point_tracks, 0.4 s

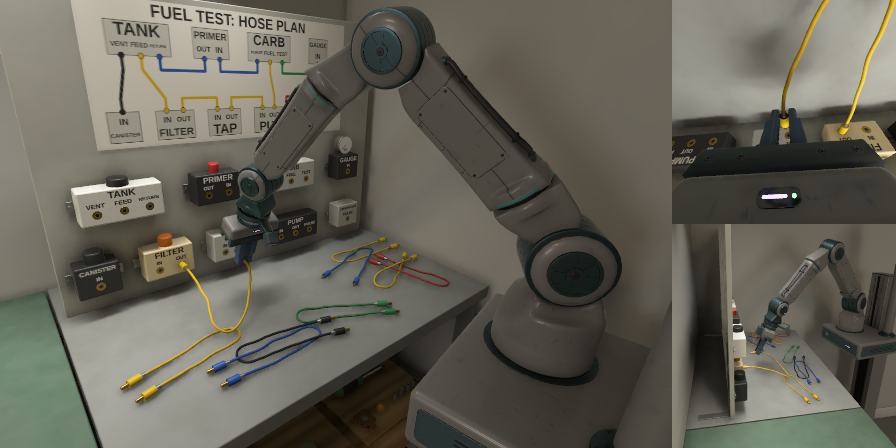R -211 76 903, -30 73 62, -76 21 -61, 12. Camera 509, 4 -93 -37
0: (251.0, 217.6, 0.829)
1: (248.7, 254.6, 0.913)
2: (235.9, 258.3, 0.893)

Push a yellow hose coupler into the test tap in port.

0: (243.5, 218.8, 0.852)
1: (239.4, 255.4, 0.932)
2: (231.6, 257.7, 0.920)
